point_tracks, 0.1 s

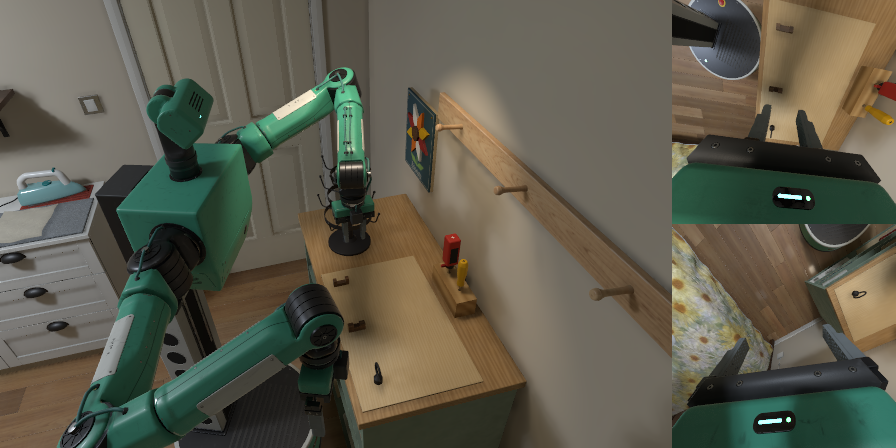R -20 297 796, 6 79 61, 15 -61 78, 110. L 53 34 1337, 6 78 63, 97 -19 14, 38. Base. Camera 1195, -6 -79 -62
0: (318.0, 352.2, 0.722)
1: (316.9, 431.7, 0.745)
2: (329.4, 363.5, 0.846)
10: (351.9, 201.3, 1.262)
11: (363.0, 232.8, 1.341)
12: (343.8, 236.6, 1.333)
base: (0.000, 0.000, 0.000)

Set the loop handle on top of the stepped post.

0: (318.0, 352.3, 0.722)
1: (316.9, 431.7, 0.745)
2: (329.4, 363.5, 0.846)
10: (356.2, 220.8, 1.245)
11: (367.4, 251.7, 1.323)
12: (347.9, 255.8, 1.315)
